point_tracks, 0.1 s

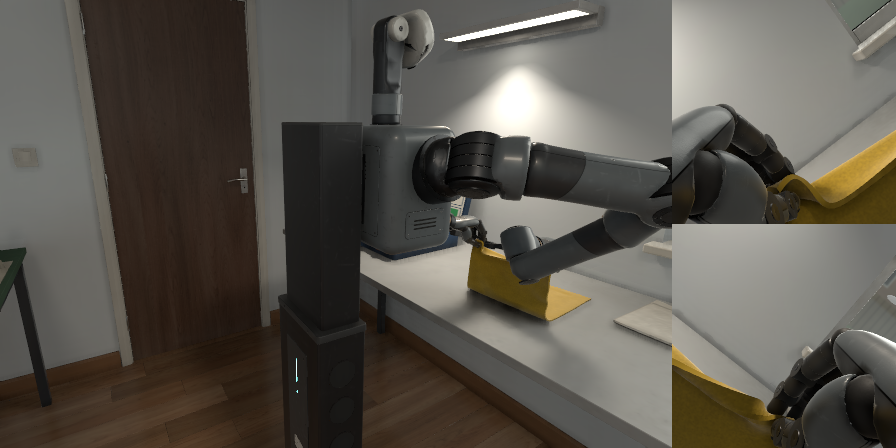R 577 121 1082, 41 75 52, 69 -63 36, 0, tips 15 45 120, 25 60 125, 6 62 124, -13 55 121. L 462 65 1275, 48 77 43, -76 60 -23, 0, tips 18 -46 120, 25 -60 125, 6 -61 126, -13 -54 121. Base. Camera 561, 0 -97 -26
0: (537.0, 234.8, 1.020)
1: (541.5, 269.0, 1.078)
2: (545.1, 264.2, 1.085)
3: (0.015, 0.045, 0.120)
4: (0.025, 0.060, 0.125)
5: (0.006, 0.062, 0.124)
6: (-0.013, 0.055, 0.121)
10: (464.1, 214.5, 1.224)
11: (474.4, 244.9, 1.272)
12: (478.6, 241.1, 1.277)
13: (0.018, -0.046, 0.120)
14: (0.025, -0.060, 0.125)
15: (0.006, -0.061, 0.126)
16: (-0.013, -0.054, 0.121)
base: (0.000, 0.000, 0.000)

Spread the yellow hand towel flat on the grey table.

0: (531.1, 243.3, 1.015)
1: (535.9, 277.3, 1.073)
2: (539.6, 272.4, 1.080)
3: (0.021, 0.066, 0.110)
4: (0.023, 0.041, 0.117)
5: (0.006, 0.054, 0.121)
10: (459.0, 221.6, 1.220)
11: (469.6, 251.9, 1.269)
12: (473.8, 248.1, 1.273)
13: (0.021, -0.066, 0.110)
14: (0.024, -0.042, 0.117)
15: (0.006, -0.050, 0.121)
